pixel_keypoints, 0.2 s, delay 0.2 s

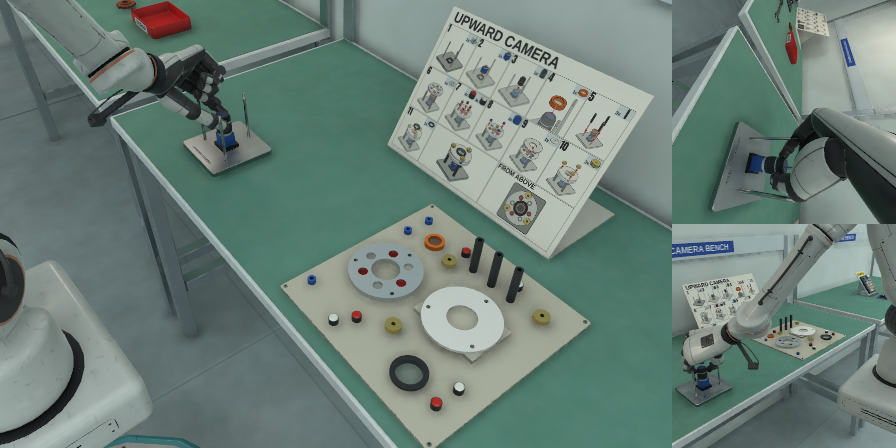R -234 -217 1182, 63 46 63, -17 -70 69, 12, tips 21 43 177, 22 91 179, 9 62 102, -14 57 91, -30 56 82. Camera 720, 0 -73 -68

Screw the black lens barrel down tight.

R335280513381345505383336498t501513496i502485496m500500493r500501494l501501495
